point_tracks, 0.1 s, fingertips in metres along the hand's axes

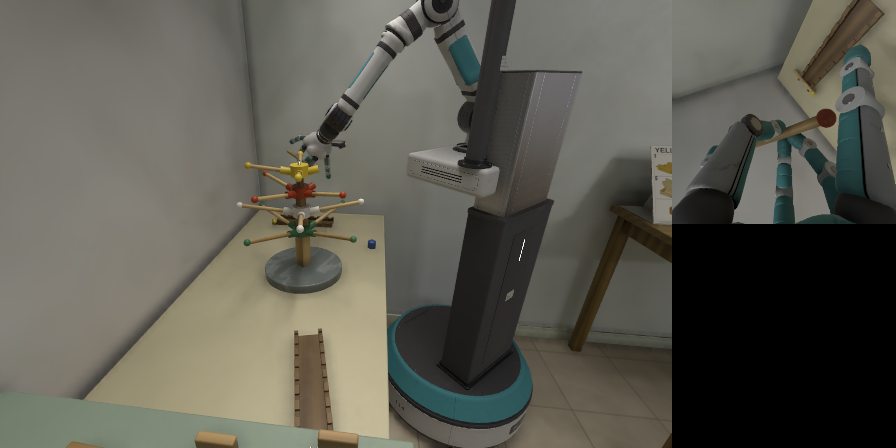R -115 -232 1203, -49 40 77, -50 59 -63, 7, tips 0 -11 145, 98 -32 141, 6 10 146, -6 10 145, -90 -29 145. Base. Camera 576, 0 -91 -41
0: (318.7, 141.9, 1.111)
1: (306.1, 159.4, 1.212)
2: (302.1, 162.7, 1.195)
3 thumb: (0.000, -0.011, 0.145)
4 index: (0.098, -0.032, 0.141)
5 middle: (0.006, 0.010, 0.146)
6 ring: (-0.006, 0.010, 0.145)
7 little: (-0.090, -0.029, 0.145)
base: (0.000, 0.000, 0.000)

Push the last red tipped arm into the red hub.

0: (327.1, 133.1, 1.066)
1: (309.3, 145.1, 1.166)
2: (305.5, 152.1, 1.146)
3 thumb: (0.000, 0.018, 0.121)
4 index: (0.099, -0.033, 0.140)
5 middle: (-0.008, -0.014, 0.126)
6 ring: (0.008, -0.014, 0.125)
7 little: (-0.089, -0.029, 0.145)
